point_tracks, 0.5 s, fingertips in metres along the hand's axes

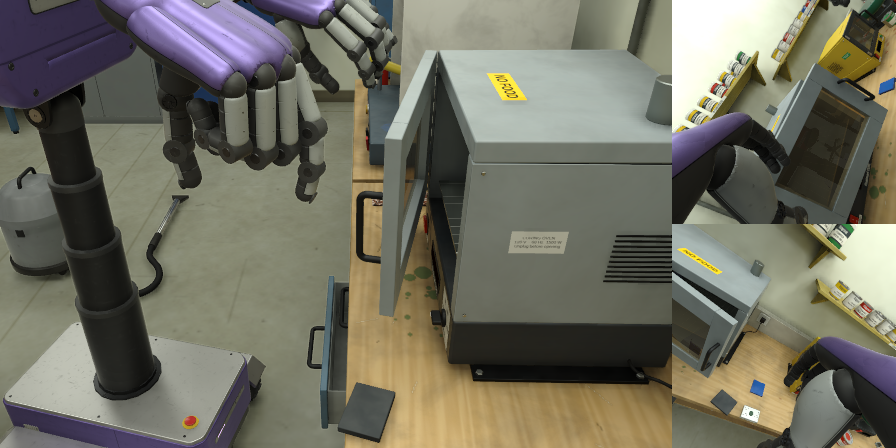R -103 -55 673, 1 85 53, 97 12 -22, 79, tips 27 9 218, 26 153 219, 11 76 130, -17 70 116, -37 68 104. L 27 -287 1147, 53 68 51, -68 -2 73, 81, tips 26 -26 218, 36 -134 220, 7 -133 219, -22 -134 213, -48 -155 191. Camera 772, -1 -85 -53
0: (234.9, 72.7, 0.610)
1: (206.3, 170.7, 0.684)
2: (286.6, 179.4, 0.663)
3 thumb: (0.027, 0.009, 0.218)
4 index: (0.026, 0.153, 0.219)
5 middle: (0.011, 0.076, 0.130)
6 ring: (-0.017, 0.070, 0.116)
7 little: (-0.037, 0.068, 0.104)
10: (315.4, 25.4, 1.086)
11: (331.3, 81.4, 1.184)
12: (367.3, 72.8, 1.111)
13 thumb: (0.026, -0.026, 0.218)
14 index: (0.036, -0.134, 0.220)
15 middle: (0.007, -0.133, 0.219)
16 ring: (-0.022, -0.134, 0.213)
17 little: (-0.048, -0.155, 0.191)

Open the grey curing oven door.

0: (235.1, 73.1, 0.610)
1: (206.8, 171.1, 0.684)
2: (286.5, 179.8, 0.663)
3 thumb: (0.027, 0.010, 0.218)
4 index: (0.026, 0.154, 0.219)
5 middle: (0.011, 0.076, 0.131)
7 little: (-0.037, 0.069, 0.104)
10: (297.1, 53.9, 1.080)
11: (337.6, 98.3, 1.154)
12: (352.3, 92.7, 1.093)
13 thumb: (0.026, -0.045, 0.218)
14 index: (0.036, -0.115, 0.220)
15 middle: (0.007, -0.116, 0.219)
16 ring: (-0.022, -0.117, 0.213)
17 little: (-0.048, -0.131, 0.191)
